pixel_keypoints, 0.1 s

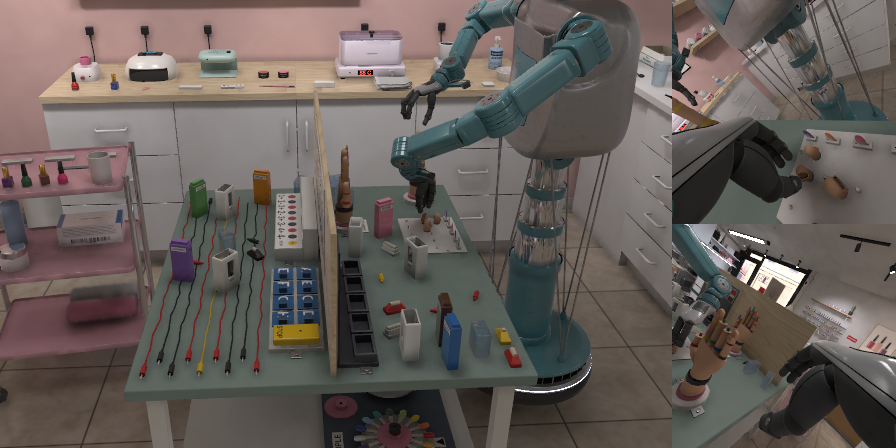R 262 -343 2261, -26 96 7, -82 -18 -54, 58, tips 15 10 124, 21 83 125, 4 83 125. L 254 -51 2012, 2 90 45, -54 38 -75, 24, tips 15 -27 124, 21 -67 125, 4 -66 126. Base. Camera 921, 0 -89 -45

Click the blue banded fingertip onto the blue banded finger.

R589288500589347501569335499t500500500i500500500m500499500 L589417500583479498590469502t500501500i500500500m500500500
